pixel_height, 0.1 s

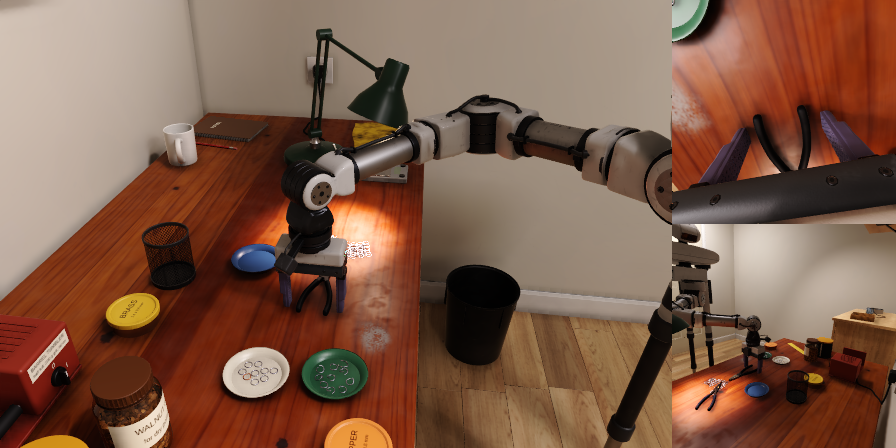R -41 582 711, 1 100 0, -98 1 19, 82. Camera 596, 0 51 86, 100 0 0

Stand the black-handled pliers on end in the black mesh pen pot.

R313300014500500500460
